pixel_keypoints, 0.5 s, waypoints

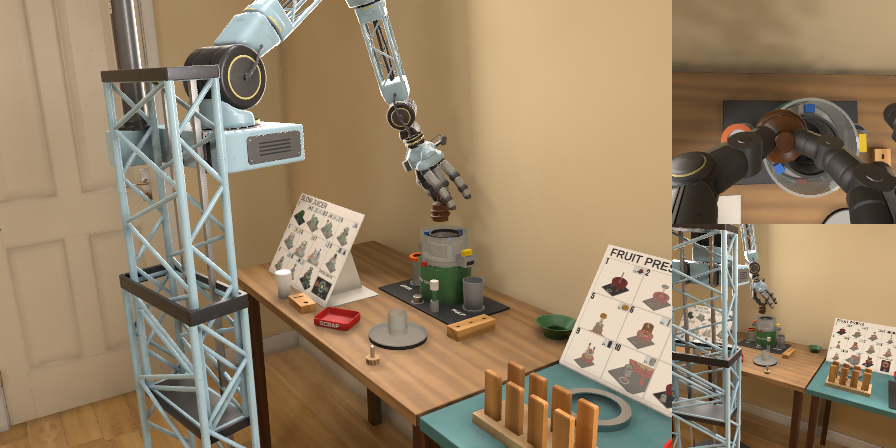R 309 -86 1836, 44 83 35, 44 14 -89, 11, tips 0 -18 175, 30 94 176, 0 16 178, -30 94 176. Camera 707, -5 -97 -25

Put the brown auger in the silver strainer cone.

R591433478604485476608487481t500522490i500500500m500467483r500500500
